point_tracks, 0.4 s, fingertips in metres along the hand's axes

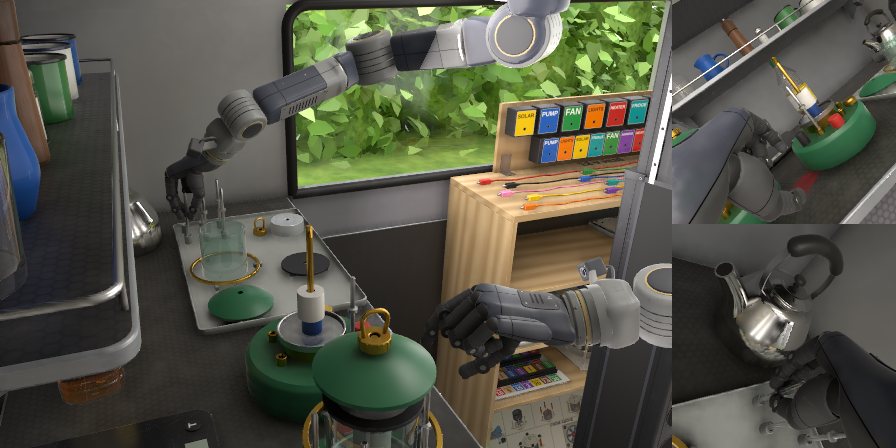R -288 -22 1144, -7 90 43, -92 -23 33, 4, tips 15 37 124, 24 55 125, 6 57 125, -9 40 60, -21 40 54. L 133 151 694, -64 68 36, 77 62 19, 29, tips 15 -16 124, 15 -77 125, 6 -44 74, -10 -40 66, -21 -39 59. Base. Camera 503, 0 -92 -40
0: (183.6, 152.1, 1.093)
1: (191.0, 212.7, 1.140)
2: (180.7, 210.0, 1.148)
3 thumb: (0.015, 0.037, 0.124)
4 index: (0.024, 0.055, 0.125)
5 middle: (0.006, 0.057, 0.125)
6 ring: (-0.009, 0.040, 0.060)
7 little: (-0.021, 0.040, 0.054)
10: (525.8, 286.0, 0.651)
11: (463.8, 363.9, 0.699)
12: (433.3, 339.9, 0.690)
13 thumb: (0.015, -0.016, 0.124)
14 index: (0.015, -0.077, 0.125)
15 middle: (0.006, -0.044, 0.074)
16 ring: (-0.010, -0.040, 0.066)
17 little: (-0.021, -0.039, 0.059)
base: (0.000, 0.000, 0.000)

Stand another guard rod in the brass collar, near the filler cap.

0: (183.0, 144.7, 1.088)
1: (189.7, 205.8, 1.136)
2: (181.0, 203.5, 1.143)
3 thumb: (0.017, 0.050, 0.120)
4 index: (0.022, 0.048, 0.123)
5 middle: (0.006, 0.050, 0.122)
6 ring: (-0.009, 0.041, 0.057)
7 little: (-0.021, 0.041, 0.052)
10: (525.7, 286.1, 0.651)
11: (463.6, 363.9, 0.699)
12: (433.2, 339.9, 0.690)
13 thumb: (0.015, -0.017, 0.124)
17 little: (-0.021, -0.039, 0.060)
